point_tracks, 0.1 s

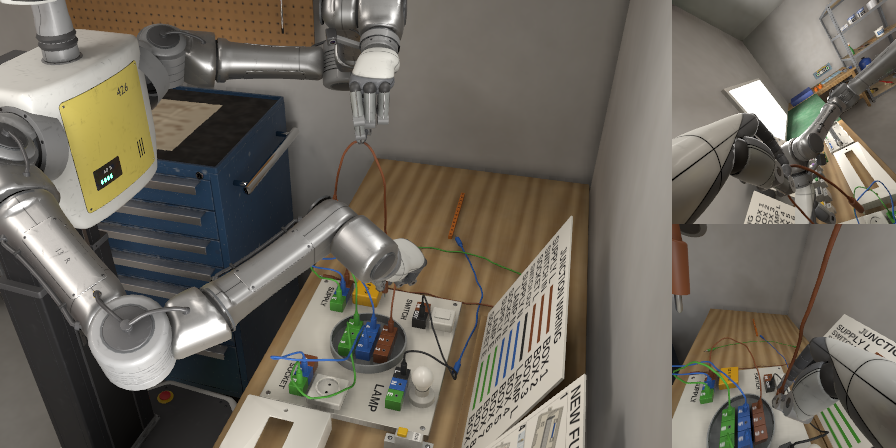R 89 104 1198, -15 59 79, 79 -41 45, 0, tips 17 40 134, 18 61 135, 7 47 73, -11 44 64. L 42 -131 1063, -2 97 24, 13 -24 96, 0, tips 19 -46 123, 19 -58 124, 7 -48 67, -11 -46 60. Base. Camera 966, -3 -83 -56
0: (400.2, 243.1, 1.103)
1: (380.8, 283.8, 1.194)
2: (389.3, 278.8, 1.203)
3: (0.017, 0.040, 0.134)
4: (0.018, 0.061, 0.135)
5: (0.007, 0.047, 0.073)
6: (-0.011, 0.044, 0.064)
10: (364.5, 61.8, 1.034)
11: (362.5, 139.1, 1.073)
12: (361.3, 140.6, 1.053)
13: (0.019, -0.046, 0.123)
14: (0.019, -0.058, 0.124)
15: (0.007, -0.048, 0.067)
16: (-0.011, -0.046, 0.060)
base: (0.000, 0.000, 0.000)

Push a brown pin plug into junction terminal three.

0: (399.6, 247.3, 1.110)
1: (380.4, 287.7, 1.201)
2: (389.0, 282.8, 1.209)
3: (0.022, 0.076, 0.115)
4: (0.025, 0.026, 0.116)
5: (0.007, 0.047, 0.070)
6: (-0.011, 0.045, 0.061)
10: (371.4, 71.1, 1.047)
11: (369.1, 147.1, 1.085)
12: (368.0, 148.7, 1.066)
13: (0.021, -0.062, 0.115)
14: (0.022, -0.042, 0.116)
